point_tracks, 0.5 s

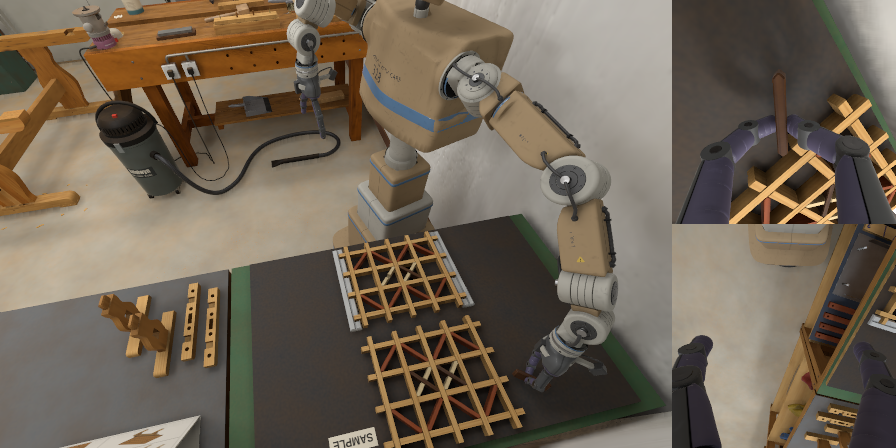R -71 -315 932, 4 61 79, 44 70 -56, 126, tips 0 -74 146, 0 74 147. L 465 368 729, -8 78 63, -45 53 -72, 3, tips 0 8 144, 0 -12 146. Base. Camera 881, -4 -61 -79
0: (307.6, 82.2, 0.837)
1: (302.7, 108.7, 0.973)
2: (321.9, 133.1, 0.892)
3: (0.000, -0.074, 0.146)
4: (0.000, 0.074, 0.147)
10: (555.6, 350.7, 0.654)
11: (528.9, 380.6, 0.721)
12: (528.8, 372.1, 0.737)
13: (0.000, 0.008, 0.144)
14: (0.000, -0.012, 0.146)
base: (0.000, 0.000, 0.000)

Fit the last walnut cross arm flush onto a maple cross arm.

0: (307.6, 82.1, 0.837)
1: (302.7, 108.6, 0.973)
2: (321.9, 133.0, 0.892)
10: (528.0, 326.0, 0.661)
11: (503.9, 355.6, 0.733)
12: (504.7, 348.7, 0.747)
13: (0.000, -0.018, 0.128)
14: (0.000, 0.028, 0.118)
